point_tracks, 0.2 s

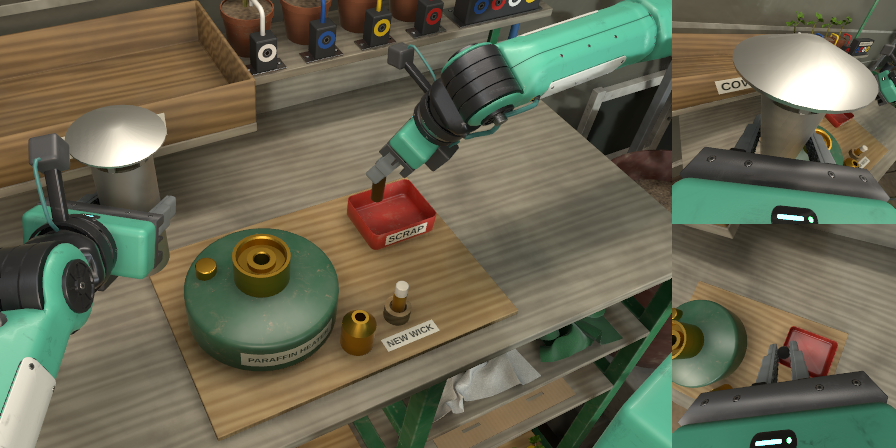R 62 -76 939, -49 39 78, 53 -58 62, 16. L -206 -21 709, 11 -34 93, 99 15 -6, 57. Camera 763, 6 -69 -72
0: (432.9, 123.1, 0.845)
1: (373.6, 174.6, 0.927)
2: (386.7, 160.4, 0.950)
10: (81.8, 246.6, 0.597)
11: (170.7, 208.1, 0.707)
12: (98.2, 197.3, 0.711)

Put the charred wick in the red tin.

0: (446.0, 126.4, 0.874)
1: (389.3, 173.3, 0.961)
2: (399.8, 162.7, 0.978)
10: (82.1, 246.0, 0.597)
11: (166.2, 206.8, 0.707)
12: (103.1, 197.4, 0.711)
